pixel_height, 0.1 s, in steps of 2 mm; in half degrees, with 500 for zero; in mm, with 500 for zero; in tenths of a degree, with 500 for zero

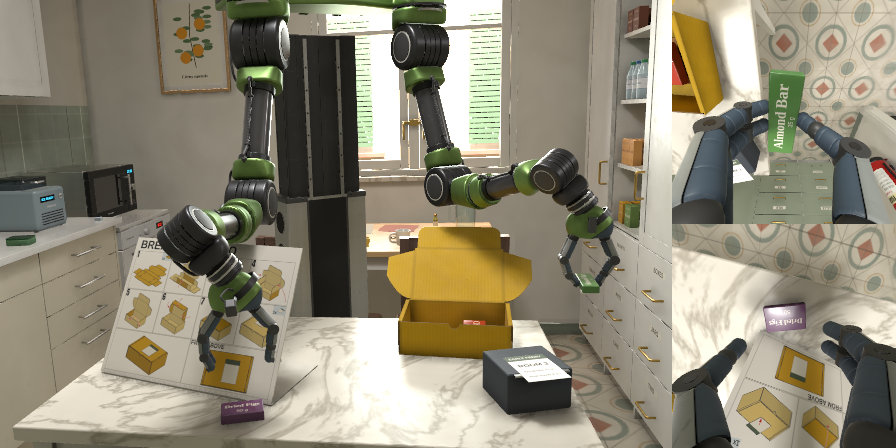R -183 408 976, 0 100 0, -99 0 -16, 84, tips 0 -51 145, 12 50 147, -12 50 147. L 510 354 1196, -2 100 -5, 97 0 -24, 27, tips 0 21 145, 12 -23 146, -12 -23 146. Base. Camera 1381, -1 18 98, 100 4 0

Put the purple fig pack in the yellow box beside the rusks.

R237355487500502500501t500500500i500500500m500500500 L586277514500500500485t500487496i500511497m500511497 B500500500
